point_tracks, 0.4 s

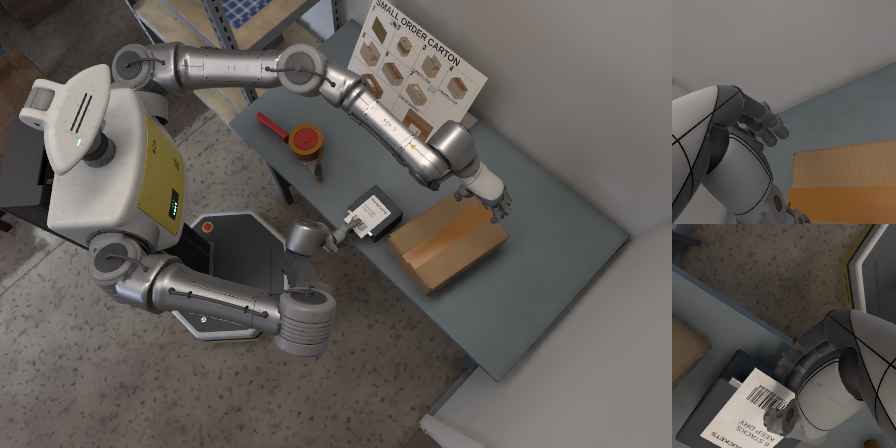R 52 10 1362, 72 -44 54, -26 55 79, 29, tips 15 28 134, 25 73 135, 6 73 135, -11 74 131. L 342 -39 1167, 8 34 94, -87 -45 23, 81, tips 11 -2 134, 25 -99 136, 7 -100 135, -11 -100 131. Base. Camera 1374, -7 -32 -95
0: (322.4, 246.4, 1.297)
1: (355.7, 221.8, 1.342)
2: (350.8, 231.3, 1.381)
3: (0.015, 0.028, 0.134)
4: (0.025, 0.073, 0.135)
5: (0.006, 0.073, 0.135)
6: (-0.011, 0.074, 0.131)
10: (486.3, 186.8, 1.054)
11: (456.3, 197.9, 1.179)
12: (495.0, 216.0, 1.155)
13: (0.011, -0.002, 0.134)
14: (0.025, -0.099, 0.136)
15: (0.007, -0.100, 0.135)
16: (-0.011, -0.100, 0.131)
base: (0.000, 0.000, 0.000)

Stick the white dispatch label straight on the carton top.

0: (322.3, 246.4, 1.297)
1: (355.0, 222.9, 1.347)
2: (351.3, 230.1, 1.376)
3: (0.016, 0.035, 0.134)
4: (0.025, 0.067, 0.135)
5: (0.006, 0.067, 0.135)
6: (-0.011, 0.068, 0.131)
10: (486.3, 186.7, 1.054)
11: (456.3, 197.9, 1.179)
12: (494.8, 216.0, 1.156)
15: (0.007, -0.101, 0.135)
